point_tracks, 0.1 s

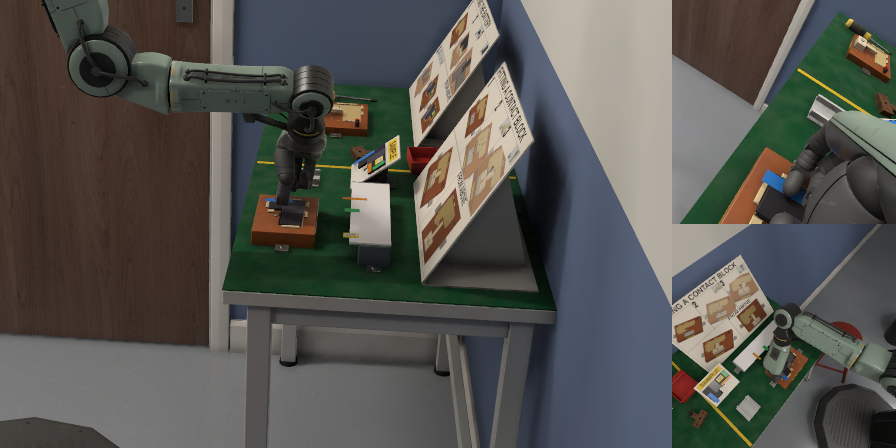R -98 -37 2021, -18 95 27, 0 -28 96, 9, tips 22 36 129, 23 77 131, 8 52 89, -13 49 80. Base. Camera 861, 5 -91 -42
0: (291.4, 138.1, 1.988)
1: (280.0, 204.4, 2.007)
2: (280.8, 200.3, 2.035)
3: (0.022, 0.036, 0.129)
4: (0.023, 0.077, 0.131)
5: (0.008, 0.052, 0.089)
6: (-0.013, 0.049, 0.080)
base: (0.000, 0.000, 0.000)

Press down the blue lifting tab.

0: (289.1, 141.0, 1.991)
1: (277.6, 207.3, 2.010)
2: (278.4, 203.0, 2.038)
